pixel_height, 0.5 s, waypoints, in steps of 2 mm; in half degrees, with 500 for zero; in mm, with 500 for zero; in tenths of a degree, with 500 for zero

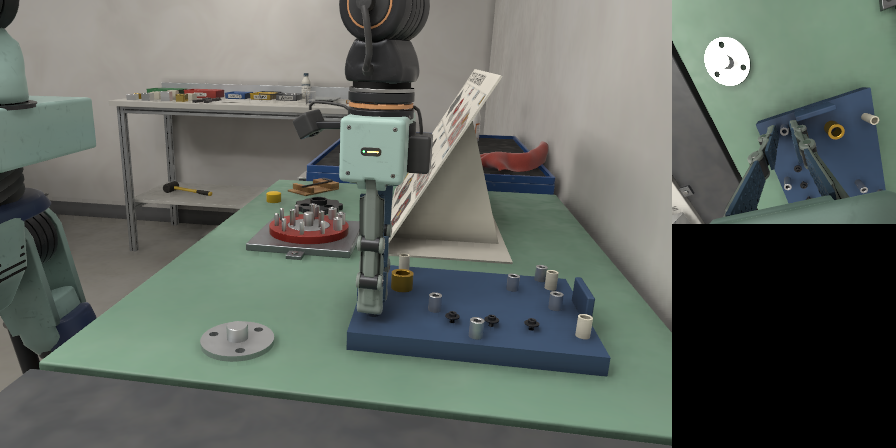R 44 235 556, 0 100 0, 23 0 97, 23. Base. Camera 1137, 1 29 96, 100 -2 0

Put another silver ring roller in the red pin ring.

R372286451500500500488 B500500500
